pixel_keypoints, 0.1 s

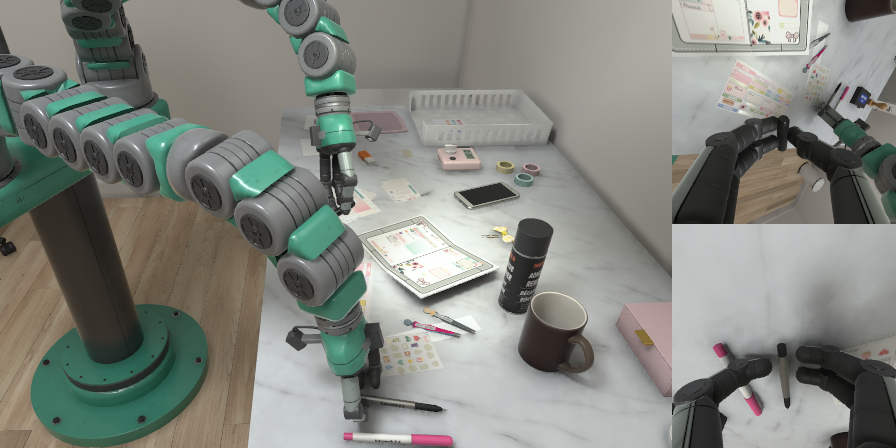R 43 244 710, 25 84 49, 17 -54 83, 22, tips 0 -20 130, 12 19 130, -12 19 130. L 11 -32 843, 10 99 6, 34 3 -94, 6, tips 0 11 145, 12 -13 147, -12 -13 146. Camera 1364, 1 -82 -58

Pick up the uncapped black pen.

R510665500529774503531741498t500504500i500498500m500498500 L498363500507470504504470496t500485493i500515494m500512495
